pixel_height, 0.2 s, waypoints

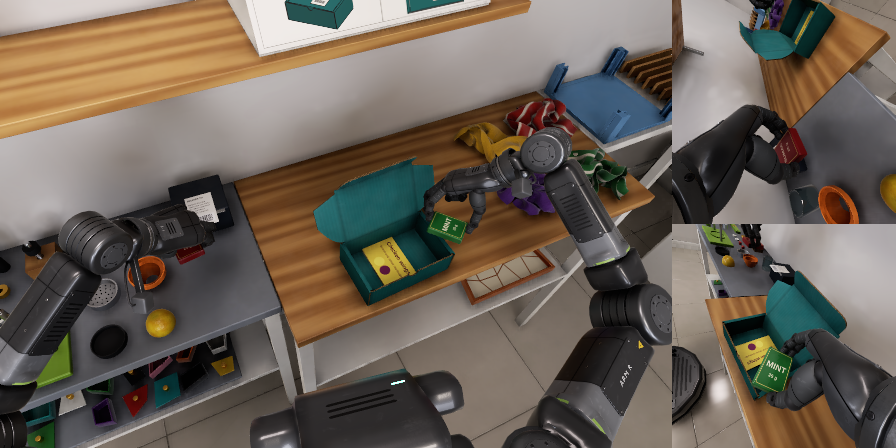R 238 681 509, -11 97 -22, -90 0 44, 64, tips 15 7 124, 23 85 125, 6 86 126, -10 43 56, -22 42 51. L -272 681 444, -22 90 38, -87 0 -50, 45, tips 15 -15 124, 24 -75 125, 7 -75 125, -10 -42 56, -22 -41 51. Base. Camera 833, 1 81 59, 100 -1 0

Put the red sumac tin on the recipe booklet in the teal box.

R448219152500500500485t503535494i499483498m500483497r500500500l500500500 L187244152500500500485t501478496i499512498m500511497r500500500l500500500 B493446523
